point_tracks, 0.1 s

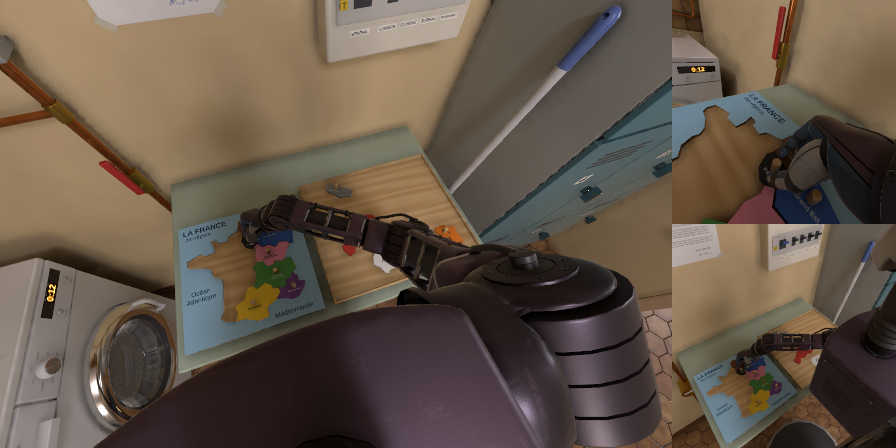R -239 36 688, -31 67 67, -69 -65 33, 12, tips 13 22 105, 13 57 106, 5 36 62, -8 34 53, -18 33 48. Camera 1546, 0 -45 -89
0: (252.3, 204.3, 0.608)
1: (251.5, 239.7, 0.683)
2: (245.0, 232.1, 0.693)
3: (0.013, 0.022, 0.105)
4: (0.013, 0.057, 0.106)
5: (0.005, 0.036, 0.062)
6: (-0.008, 0.034, 0.053)
7: (-0.018, 0.033, 0.048)

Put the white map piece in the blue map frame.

0: (254.9, 200.2, 0.584)
1: (252.5, 236.9, 0.659)
2: (246.1, 228.3, 0.670)
3: (0.013, 0.021, 0.105)
4: (0.013, 0.057, 0.105)
5: (0.005, 0.037, 0.063)
6: (-0.008, 0.034, 0.055)
